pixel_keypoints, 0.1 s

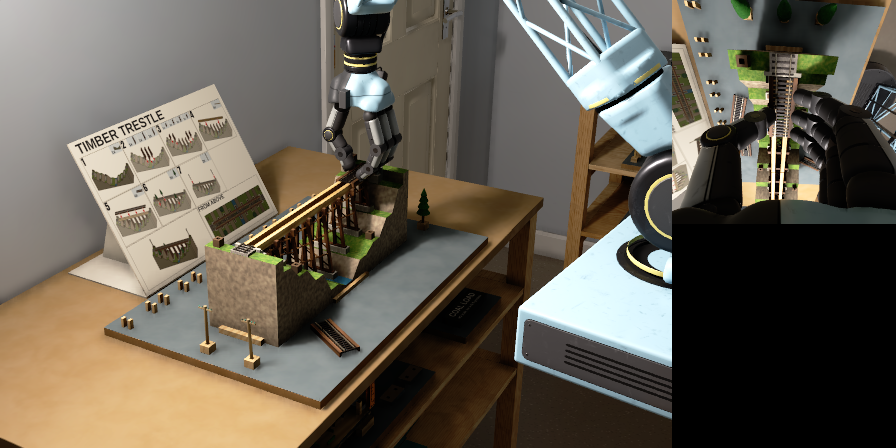R 44 -116 1780, 0 91 42, 87 21 -46, 20, tips 0 -23 176, 30 20 178, 0 20 178, -30 21 178. Base. Camera 834, -1 -91 -42

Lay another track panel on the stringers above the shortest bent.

R523309499512399500533405498t500501500i500500500m500500500r500500500
